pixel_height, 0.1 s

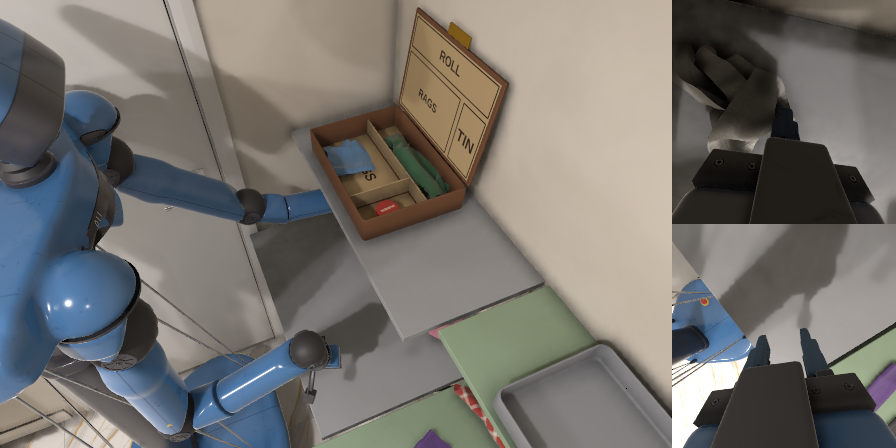R -81 1094 493, 11 95 30, 99 -11 -3, 45. L 75 1177 978, 31 94 12, 35 0 -94, 0. Base. Camera 1196, -4 75 65, 100 5 0

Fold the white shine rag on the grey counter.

R326361102 L378230019500500500500 B500500500
